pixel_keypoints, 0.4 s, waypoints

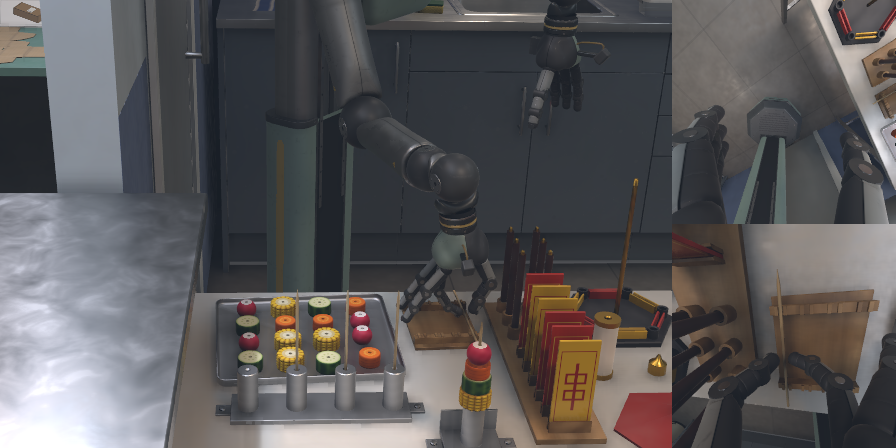R 215 137 1709, 12 90 42, -99 16 -5, 9, tips 0 -14 145, 23 102 129, 0 13 146, -23 103 129. L 402 -213 1918, -2 91 41, -57 32 -75, 126, tips 0 76 145, 23 -74 147, 0 -74 147, -23 -74 147. Base. Camera 855, 2 -91 -41

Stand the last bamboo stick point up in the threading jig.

R620529510635622510614627510t500500500i500501500m500500500r500500500 L719235500696344500728316500 B500500500
